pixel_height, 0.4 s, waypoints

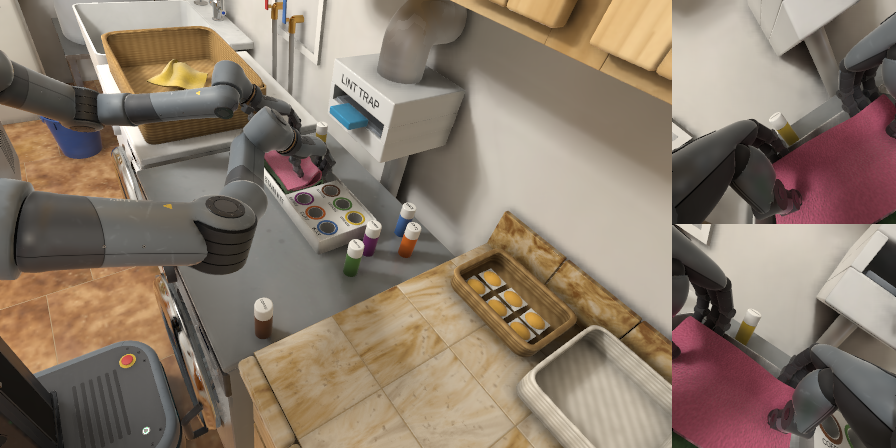R 13 618 842, 10 98 19, 83 -18 52, 34, tips 17 21 124, 26 72 125, 6 72 125, -15 72 121. L -64 614 968, 21 98 1, -83 19 -52, 45, tips 17 -16 123, 26 -77 124, 6 -77 125, -15 -77 121. Base. Camera 668, 9 69 72, 99 -13 0

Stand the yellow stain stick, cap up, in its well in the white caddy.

R313160074501500491499t500500500i500500500m500500500r500500500 L284136055502500499499t500500500i499500500m500500500r500500500 B500500500
